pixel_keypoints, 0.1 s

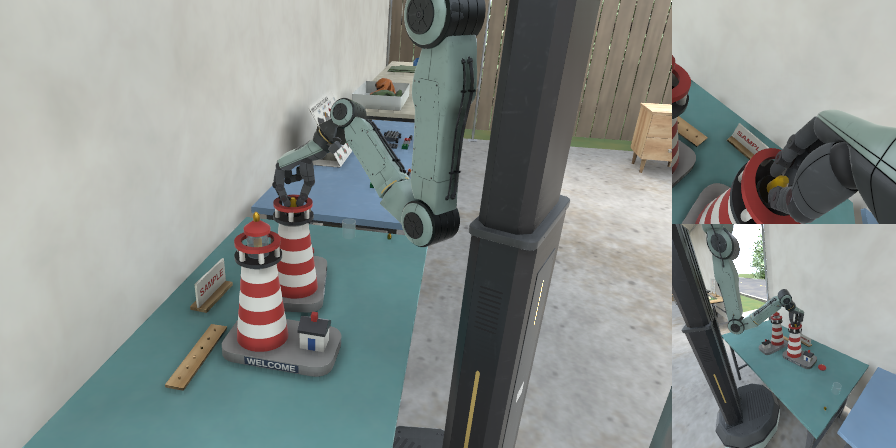R -111 -63 1362, -7 91 40, -98 -14 13, 12, tips 19 38 149, 31 68 150, 8 70 150, -13 51 69. Base. Camera 810, 1 -91 -42

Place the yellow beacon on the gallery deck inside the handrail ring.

R458396500463463500450461500t500498500i500502500m500502500r500500500
